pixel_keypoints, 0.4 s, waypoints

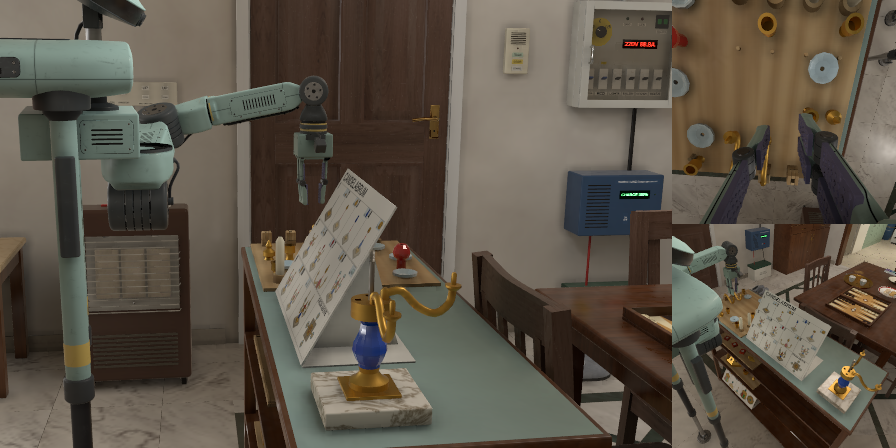R -56 -67 1993, -2 98 19, -97 3 -24, 30. Base. Camera 515, 2 -98 -21

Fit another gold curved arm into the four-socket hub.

R481409565490479564470480567 B500500500
